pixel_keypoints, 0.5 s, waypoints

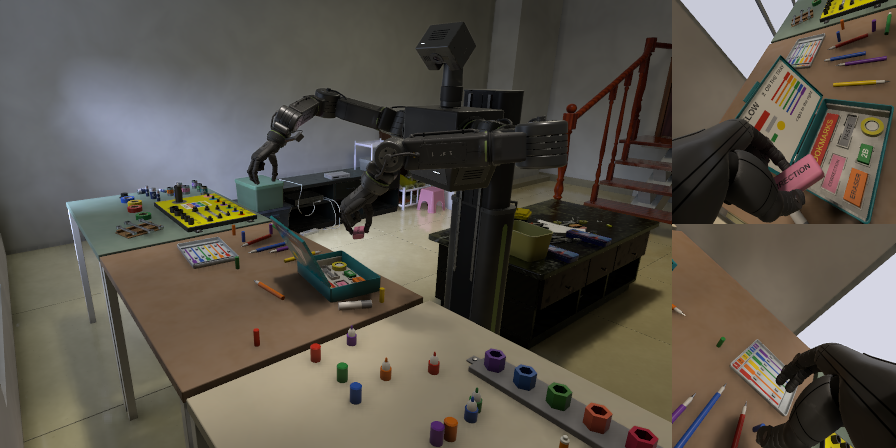R -220 -138 1387, 0 95 31, -83 18 -54, 44, tips 13 11 104, 20 67 105, 5 68 105, -9 34 55, -18 33 50. L 53 13 1055, 16 88 44, 98 -11 -15, 12, tips 13 -23 104, 13 -56 105, 5 -37 53, -8 -35 47, -18 -35 43. Base. Camera 517, 0 -95 -31

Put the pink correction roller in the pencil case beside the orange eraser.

R426374500439430502417434499t500500500i500500500m500499500r500500500l500500500 L502495565511554574504558563t501489497i502511497m500500500r500500501l500500500 B500500500
